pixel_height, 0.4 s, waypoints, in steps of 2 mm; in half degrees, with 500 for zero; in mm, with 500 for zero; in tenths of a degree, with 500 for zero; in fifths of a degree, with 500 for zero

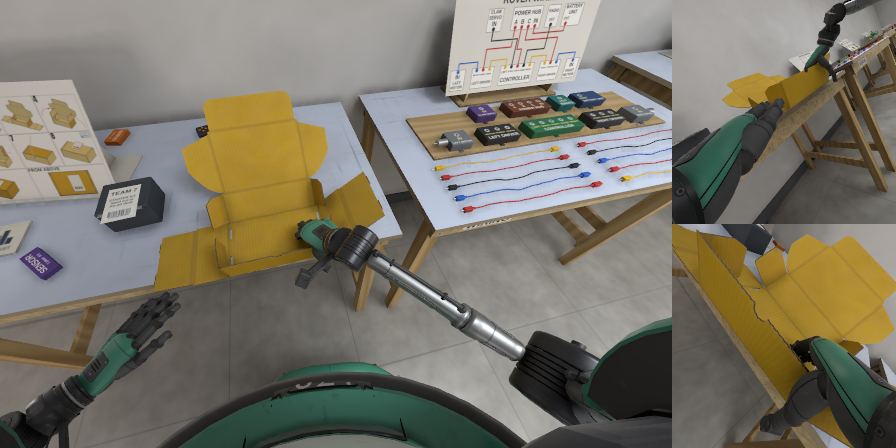R -54 550 310, -8 99 12, -63 -14 77, 96, tips 16 -8 123, 21 106 124, 4 107 126, -12 107 122, -28 104 102. L -357 593 109, 45 77 45, -35 61 -71, 30, tips 55 -104 74, 27 -144 97, 4 -153 102, -18 -145 97, -40 -123 85. Base. Head -5 50. Camera 1338, 0 81 59, 100 -1 0

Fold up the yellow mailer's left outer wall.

R313254387494500496488t500499500m501486502l500500500 L196335337527481508501i500500500m500499499r500500500l500500501 B500500500
